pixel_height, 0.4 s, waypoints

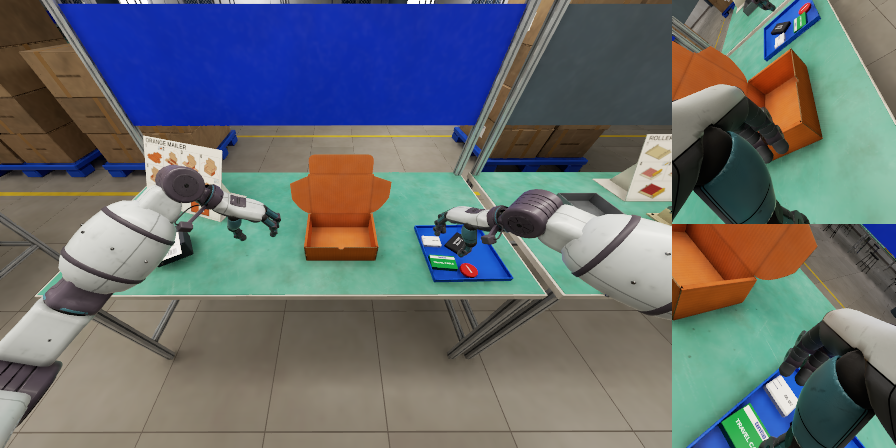R 367 546 469, 5 100 6, -41 -3 91, 74, tips 21 11 153, 30 105 155, 6 106 154. L -246 517 476, -4 98 17, -96 1 -26, 70, tips 21 -13 153, 30 -104 155, 6 -103 154. Base. Head 0 45. Camera 689, 0 71 71, 100 0 0

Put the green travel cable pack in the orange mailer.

R462245126496559505501t500499500i500500500m500501500 L256232172500500500501t500500500i500500500m501500501 B500500500
